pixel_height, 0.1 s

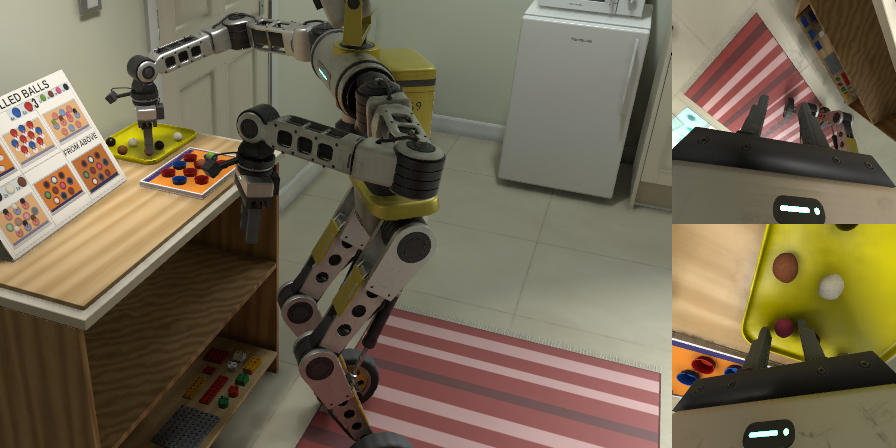R -465 809 1891, 0 100 0, -26 0 97, 38. L -136 697 1252, -10 99 -3, -29 0 96, 42. Base. Camera 851, 2 48 88, 100 -4 0

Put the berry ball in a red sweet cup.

R148145042500500500484 B500500500
